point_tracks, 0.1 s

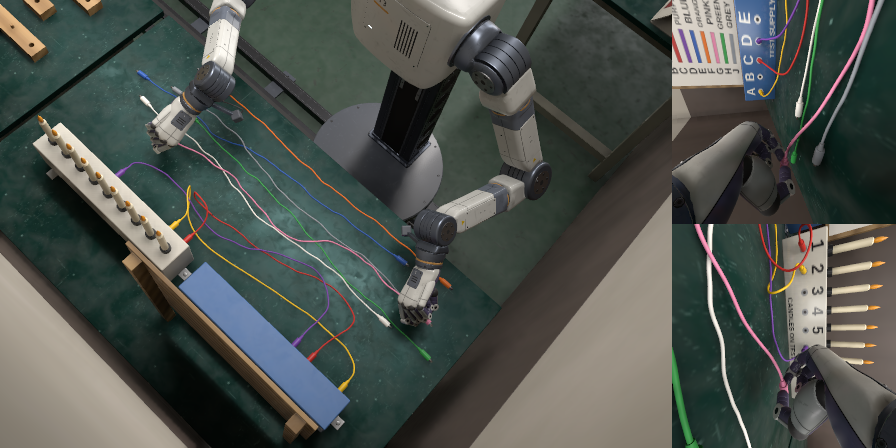R -434 -213 1598, -70 5 71, -32 87 -37, 1, tips 18 35 106, 19 58 108, 7 44 64, -9 41 57, -21 41 52. L 202 218 1486, 40 80 45, 78 -55 29, 1, tips 18 -35 106, 18 -58 108, 7 -45 63, -10 -41 57, -22 -42 51. Base. Camera 1490, 9 -35 -93
0: (182.4, 127.4, 1.513)
1: (157.5, 131.4, 1.601)
2: (153.9, 138.4, 1.594)
3: (0.018, 0.035, 0.106)
4: (0.019, 0.058, 0.108)
5: (0.007, 0.044, 0.064)
6: (-0.009, 0.041, 0.057)
7: (-0.021, 0.041, 0.052)
10: (406.0, 279.2, 1.432)
11: (428.1, 316.9, 1.489)
12: (421.2, 322.4, 1.483)
13: (0.018, -0.035, 0.106)
14: (0.018, -0.058, 0.108)
15: (0.007, -0.045, 0.063)
16: (-0.010, -0.041, 0.057)
17: (-0.022, -0.042, 0.051)
base: (0.000, 0.000, 0.000)

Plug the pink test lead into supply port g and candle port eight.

0: (173.6, 119.3, 1.499)
1: (149.6, 129.7, 1.589)
2: (147.3, 136.9, 1.581)
3: (0.019, 0.044, 0.101)
4: (0.021, 0.050, 0.104)
5: (0.007, 0.044, 0.063)
6: (-0.010, 0.041, 0.057)
10: (386.6, 268.9, 1.430)
11: (403.8, 311.6, 1.482)
12: (396.2, 315.5, 1.477)
13: (0.019, -0.041, 0.103)
14: (0.019, -0.052, 0.105)
16: (-0.011, -0.043, 0.056)
17: (-0.021, -0.042, 0.051)
